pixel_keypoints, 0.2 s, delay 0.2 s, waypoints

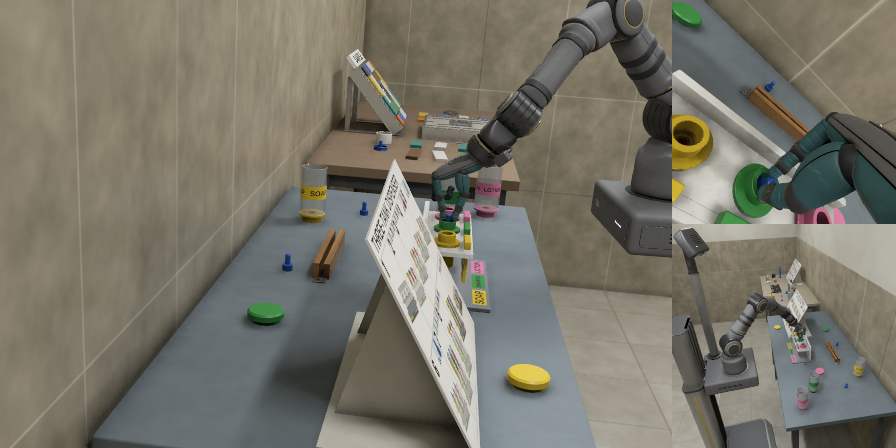R 199 -21 1504, -6 95 29, -95 -14 28, 4, tips 13 23 105, 14 44 106, 6 36 57. Base. Camera 539, 6 -96 -29

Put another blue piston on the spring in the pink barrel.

R605359527610456525588452528t500494499i499516500m500500505 B499499500
